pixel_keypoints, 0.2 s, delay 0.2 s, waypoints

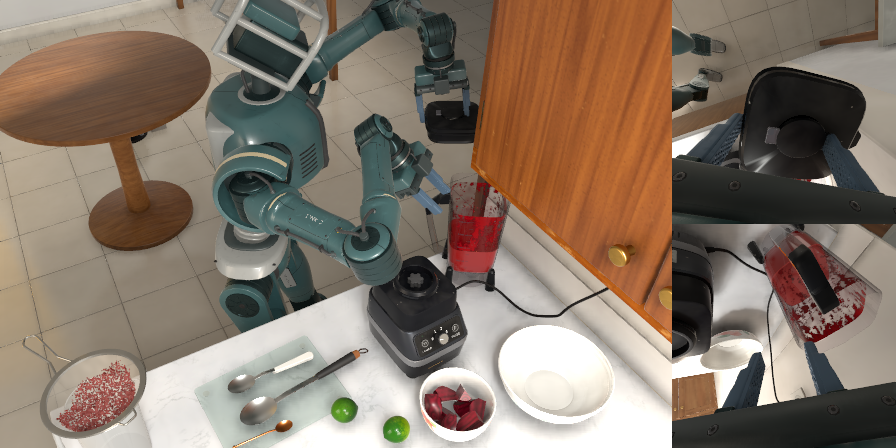R 217 -53 1368, 69 60 40, 38 -77 50, 46. L 251 -257 1513, 19 74 65, 98 -11 -16, 90. Base. Camera 1165, -3 -74 -67

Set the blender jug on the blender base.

R556393521594457519595425526 L602265500626329501587338499
